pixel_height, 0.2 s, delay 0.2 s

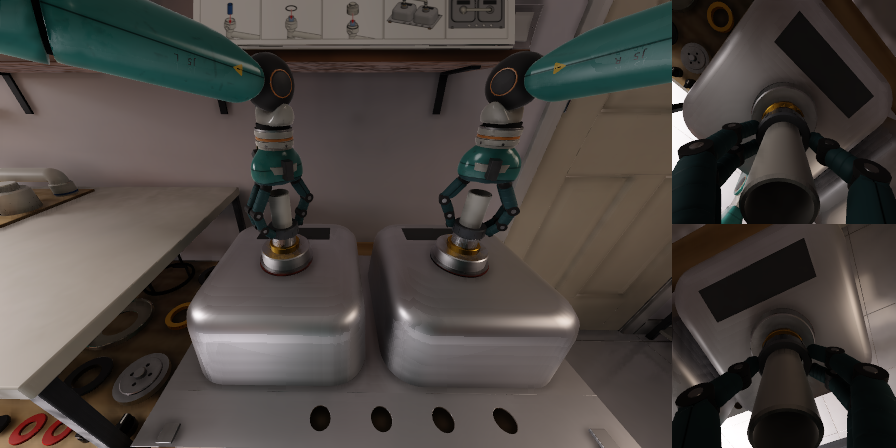R 264 218 383, 2 100 0, 93 -2 -36, 49, tips 0 -33 145, 12 32 146, -12 33 146. L -103 220 383, -3 100 2, 77 1 64, 49, tips 0 33 145, 12 -34 146, -12 -32 146. Base. Head 0 30. Camera 269, 0 50 87, 100 0 0

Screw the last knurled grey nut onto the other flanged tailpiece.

R469225045500500500485t500516496i500488498m500486497 L283225043500500500485t500484496i500514497m500513498 B500500500
